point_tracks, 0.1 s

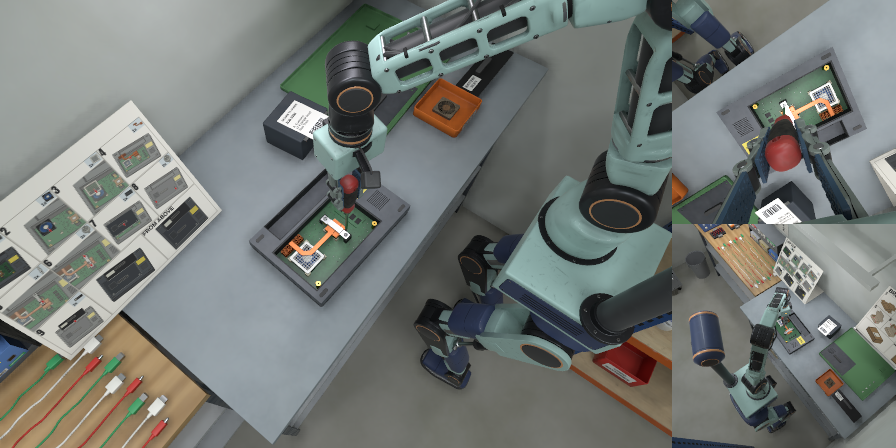R 21 -56 788, 0 44 90, -81 52 -25, 31. Base. Camera 884, 0 -45 -89
0: (348.2, 153.8, 0.680)
1: (357.8, 185.2, 0.794)
2: (335.0, 199.5, 0.781)
base: (0.000, 0.000, 0.000)

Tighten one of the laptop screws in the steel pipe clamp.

0: (347.5, 155.3, 0.683)
1: (350.3, 190.7, 0.794)
2: (341.4, 196.2, 0.789)
